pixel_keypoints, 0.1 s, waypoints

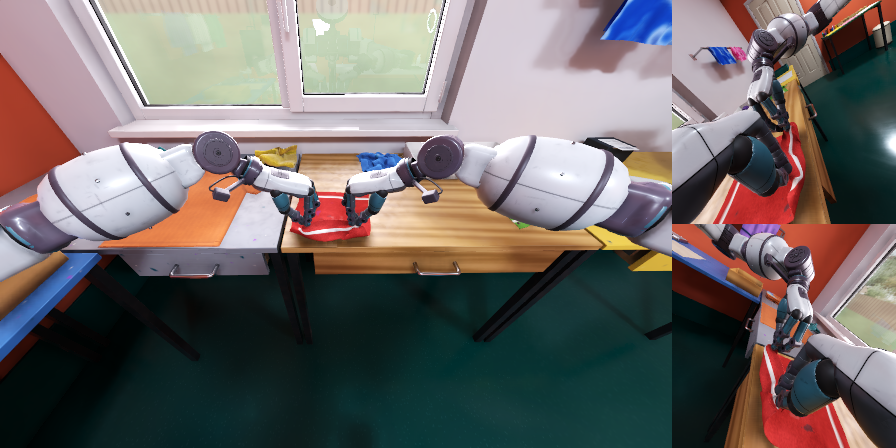R 52 -14 599, -21 68 70, -93 -37 9, 0, tips 21 48 154, 30 63 155, 6 61 155. L -81 -11 593, 20 69 69, -95 31 -3, 0, tips 15 -50 151, 27 -60 154, 5 -61 154. Base. Head 0 42. Camera 1221, 0 -74 -67

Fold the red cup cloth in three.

R531446518522499517515495517t503527490i499484493m501492496 L455442532466497529473494529t508480493i502514494m501506497 B500500500 E498501
